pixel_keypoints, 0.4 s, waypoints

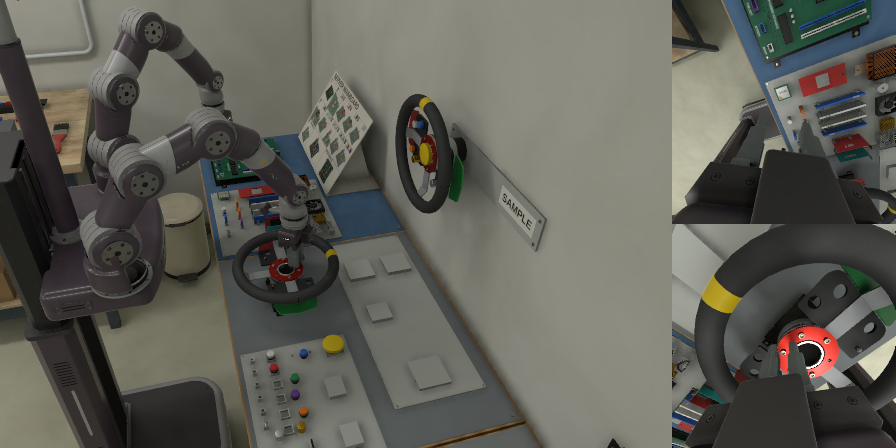R -107 94 1487, -1 79 62, -35 57 -74, 15. L -367 -239 1753, -1 79 61, 97 16 -18, 46. Base. Camera 1951, 2 -79 -61

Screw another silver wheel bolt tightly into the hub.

R458498500456546499462556502 L378332500392387500373382500 B500500500
